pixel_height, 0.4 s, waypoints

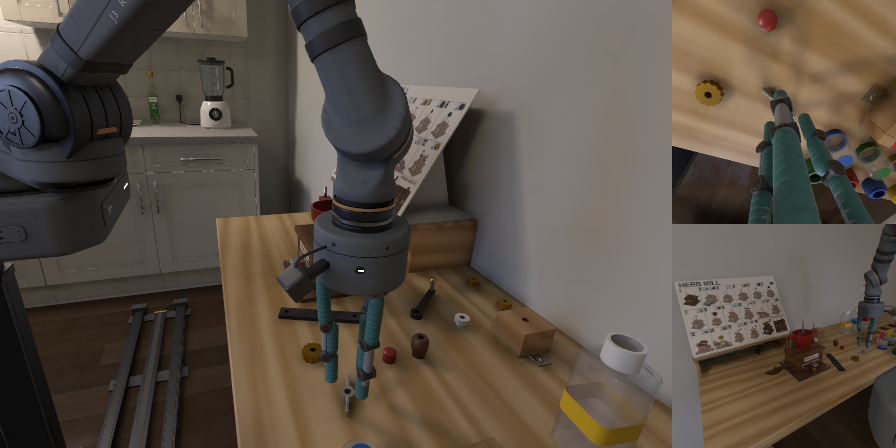R 32 334 368, 0 100 1, 100 0 -7, 34. Base. Camera 381, 1 36 93, 100 -4 0

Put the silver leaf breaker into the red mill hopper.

R348388015498496500500 B500500500
